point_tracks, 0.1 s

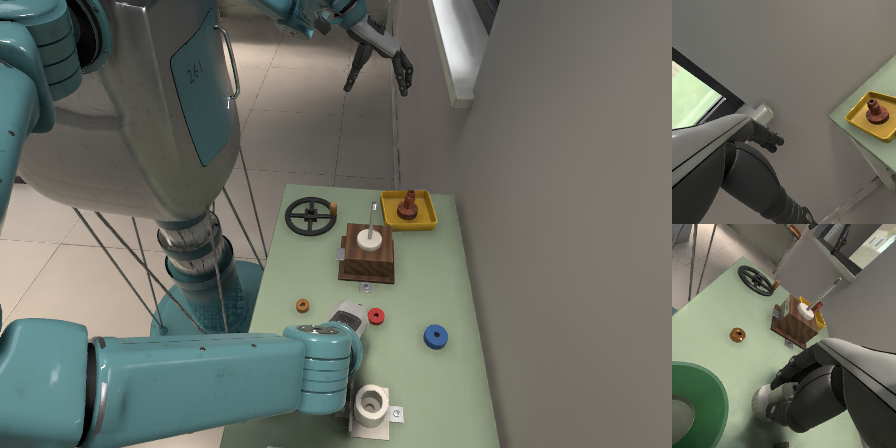R 7 190 577, -2 67 74, 43 -67 61, 13, tips 15 34 124, 24 62 126, 6 61 125. L 84 -284 803, -2 67 74, -100 -7 3, 96, tips 15 12 123, 21 -106 124, 4 -106 125. Base. Camera 1387, 2 -67 -74
0: (342.1, 309.5, 0.488)
1: (335.0, 359.5, 0.567)
2: (344.2, 340.5, 0.587)
3: (0.015, 0.034, 0.124)
4: (0.024, 0.062, 0.126)
5: (0.006, 0.061, 0.125)
10: (381.5, 26.5, 0.715)
11: (347.4, 85.3, 0.805)
12: (403.1, 88.5, 0.801)
13: (0.015, 0.012, 0.123)
14: (0.021, -0.106, 0.124)
15: (0.004, -0.106, 0.125)
base: (0.000, 0.000, 0.000)

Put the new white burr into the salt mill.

0: (342.1, 309.1, 0.487)
1: (336.9, 355.4, 0.570)
2: (342.5, 343.8, 0.582)
3: (0.017, 0.046, 0.120)
4: (0.023, 0.054, 0.124)
5: (0.006, 0.056, 0.123)
10: (381.6, 26.4, 0.714)
11: (347.5, 85.2, 0.805)
12: (403.2, 88.4, 0.801)
